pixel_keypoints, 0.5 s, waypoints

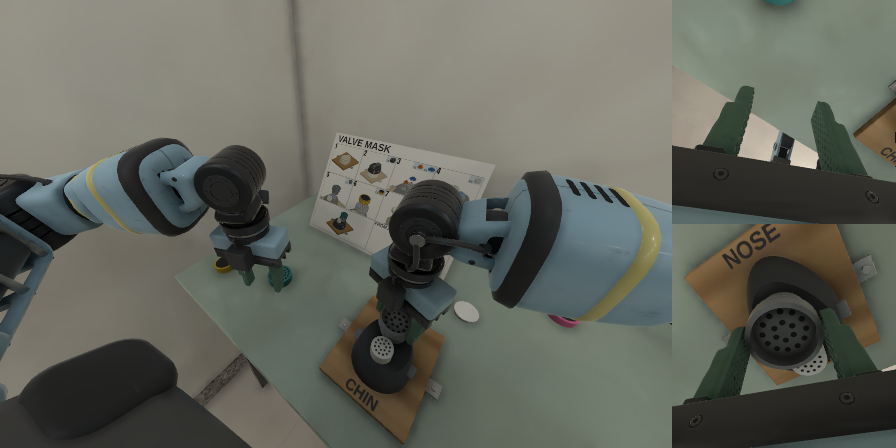R 103 161 378, 0 80 59, 57 49 -66, 59. L -135 107 419, -1 80 60, 97 15 -18, 50. Base. Camera 448, 0 -80 -60

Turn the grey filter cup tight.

R574568501548616498573668503 B500500500
